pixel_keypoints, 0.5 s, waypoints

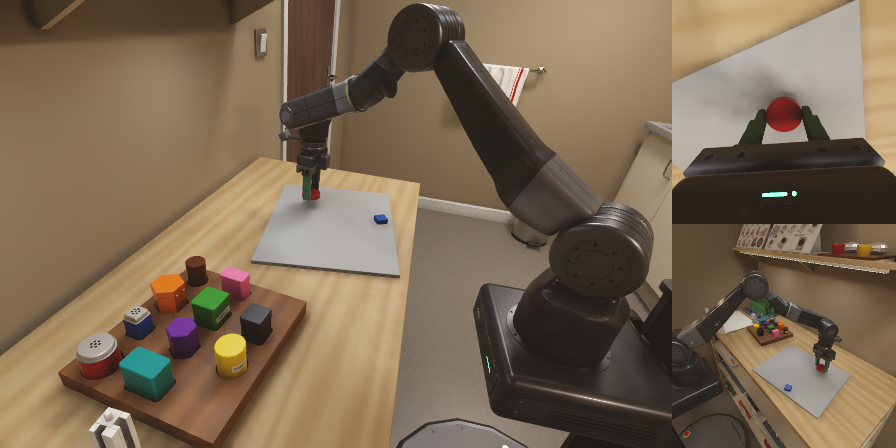R -70 -91 1041, -8 86 50, 32 -45 83, 51. Camera 497, 8 -86 -50

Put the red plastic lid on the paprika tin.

R437403311431484322443468323
